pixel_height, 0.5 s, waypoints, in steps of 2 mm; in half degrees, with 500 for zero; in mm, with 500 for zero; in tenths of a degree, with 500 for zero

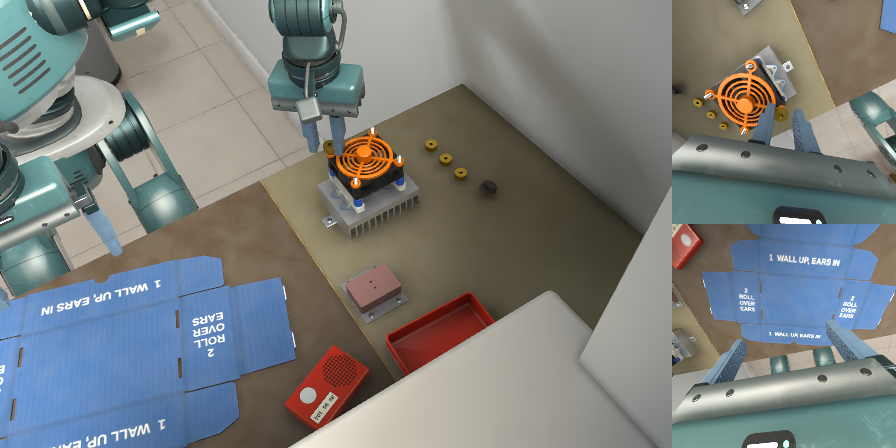R -342 471 330, 0 100 0, -87 0 -49, 110. L -72 559 575, 0 100 0, -97 0 25, 26. Base. Camera 1459, -8 79 61, 99 10 0

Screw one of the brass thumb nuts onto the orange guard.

R055268494 L313149450500500500499 B500500500
